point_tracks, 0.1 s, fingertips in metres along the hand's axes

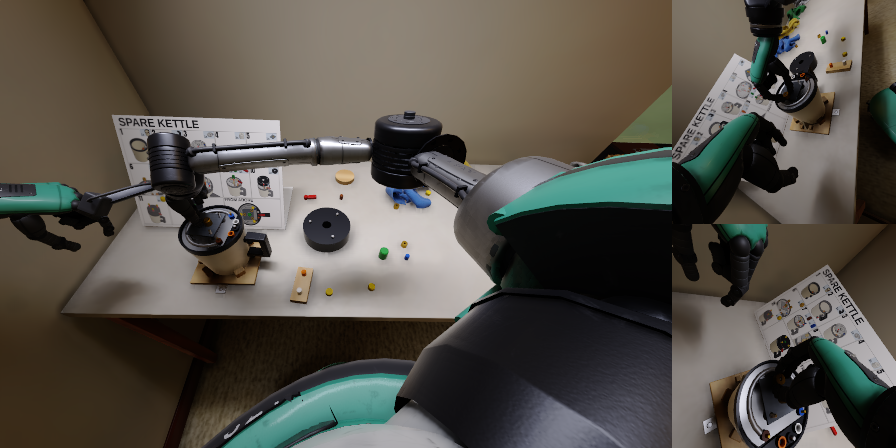R -308 -13 511, -3 63 78, -67 -59 46, 15, tips 15 32 125, 24 62 125, 6 62 125, -10 41 66, -22 39 60. L -458 26 437, -4 63 78, -75 49 -43, 22, tips 15 -21 124, 15 -73 125, 6 -43 74, -10 -40 66, -21 -39 60. Base. Head -32 48. Camera 567, 3 -63 -77
0: (163.4, 173.3, 0.418)
1: (196.4, 221.9, 0.503)
2: (190.2, 212.6, 0.519)
3 thumb: (0.015, 0.032, 0.125)
4 index: (0.024, 0.062, 0.125)
5 middle: (0.006, 0.062, 0.125)
6 ring: (-0.010, 0.041, 0.066)
7 little: (-0.022, 0.039, 0.060)
10: (25.3, 188.9, 0.344)
11: (75.1, 242.7, 0.428)
12: (102.4, 231.0, 0.447)
13 thumb: (0.015, -0.021, 0.124)
14 index: (0.015, -0.073, 0.125)
15 middle: (0.006, -0.043, 0.074)
16 ring: (-0.010, -0.040, 0.066)
17 little: (-0.021, -0.039, 0.060)
base: (0.000, 0.000, 0.000)
head: (-0.558, 0.838)

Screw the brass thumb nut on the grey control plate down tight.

0: (163.4, 173.3, 0.418)
1: (196.0, 221.3, 0.504)
2: (190.5, 213.1, 0.518)
3 thumb: (0.015, 0.032, 0.124)
4 index: (0.024, 0.058, 0.125)
5 middle: (0.006, 0.058, 0.125)
6 ring: (-0.010, 0.041, 0.065)
7 little: (-0.021, 0.039, 0.060)
10: (25.4, 188.9, 0.344)
11: (75.1, 242.7, 0.428)
12: (102.5, 230.9, 0.447)
14 index: (0.015, -0.071, 0.126)
16 ring: (-0.010, -0.040, 0.065)
17 little: (-0.022, -0.040, 0.059)
